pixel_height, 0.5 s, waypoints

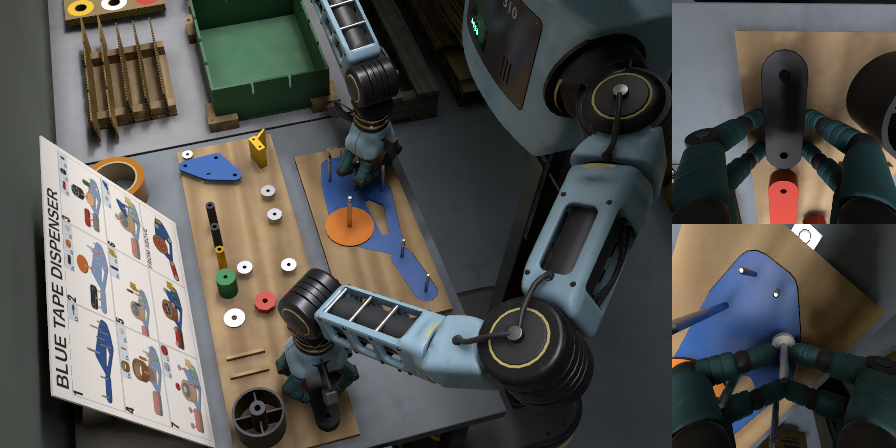R 51 1039 911, 0 100 1, 64 -1 77, 8, tips 19 -12 108, 19 12 109, -19 6 109, -19 -6 109. L -35 1040 505, 0 100 0, -97 0 -26, 32, tips 18 24 131, 19 -24 131, -19 -24 131, -19 24 131. Base. Camera 1063, -1 79 61, 100 1 0

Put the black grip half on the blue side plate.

R368179008499500500492t500504497i500494496m500494495r500506495 L317380023500500500485t500493497i500511497m500512496r500490497 B500500500
